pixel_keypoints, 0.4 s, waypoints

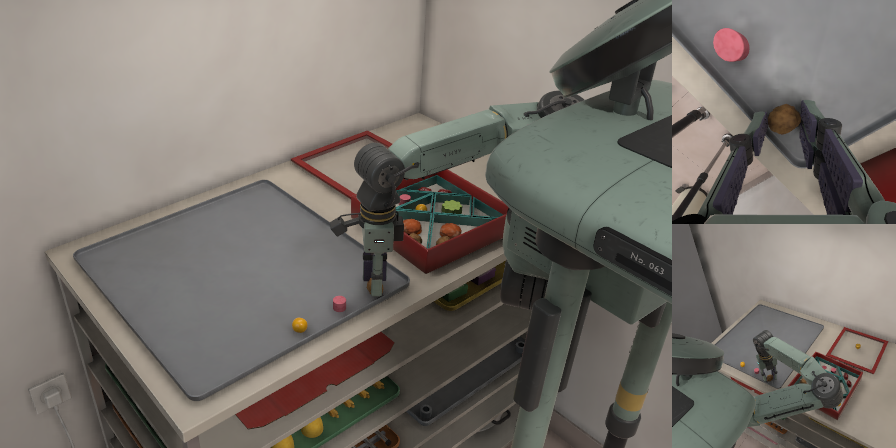R 76 107 1343, 1 83 56, -3 -56 83, 34. Base. Camera 868, -1 -83 -55

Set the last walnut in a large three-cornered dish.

R557461496558552498550531493 B500500500
